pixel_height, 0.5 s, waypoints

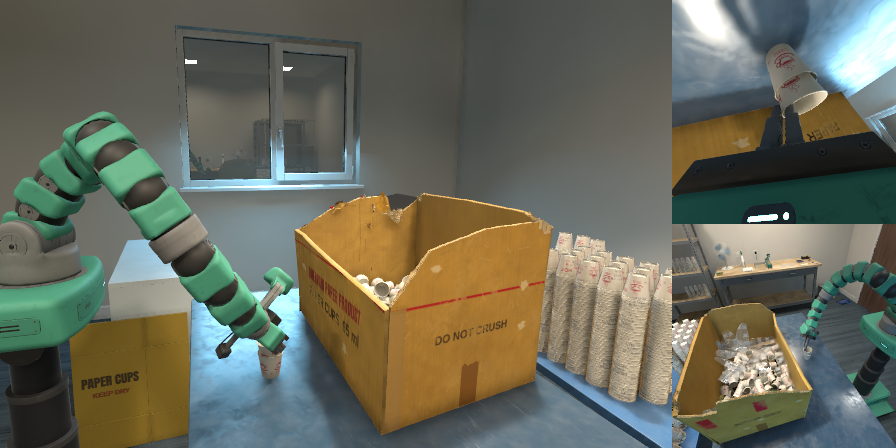R -132 458 935, 28 69 66, -76 -26 59, 6. Camera 544, 0 17 98, 100 -1 0

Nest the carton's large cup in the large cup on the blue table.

R277348076500500500501
